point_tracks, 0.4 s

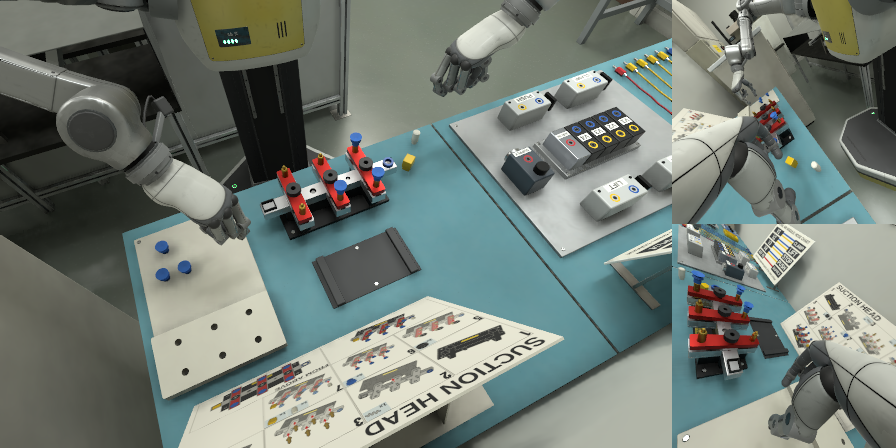R -185 5 623, 1 51 86, 90 37 -23, 27, tips 14 21 134, 16 80 135, 7 47 80, -11 43 71. L 233 -261 726, 0 51 86, 90 -37 22, 28, tips 15 -20 122, 16 -82 123, 7 -47 80, -11 -43 71. Base. Camera 642, 0 -51 -86
0: (200.9, 182.5, 0.519)
1: (212.5, 220.6, 0.628)
2: (235.8, 231.0, 0.618)
3: (0.014, 0.021, 0.134)
4: (0.016, 0.080, 0.135)
5: (0.007, 0.047, 0.080)
6: (-0.011, 0.043, 0.071)
10: (475.1, 29.4, 0.623)
11: (465.6, 85.0, 0.731)
12: (444.9, 92.2, 0.721)
13: (0.015, -0.020, 0.122)
14: (0.016, -0.082, 0.123)
15: (0.007, -0.047, 0.080)
16: (-0.011, -0.043, 0.071)
base: (0.000, 0.000, 0.000)

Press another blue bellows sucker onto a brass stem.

0: (151.3, 211.8, 0.528)
1: (171.7, 243.1, 0.638)
2: (191.4, 257.0, 0.625)
10: (474.7, 29.2, 0.623)
11: (465.5, 84.9, 0.731)
12: (444.7, 92.1, 0.721)
13: (0.014, -0.019, 0.122)
14: (0.016, -0.081, 0.123)
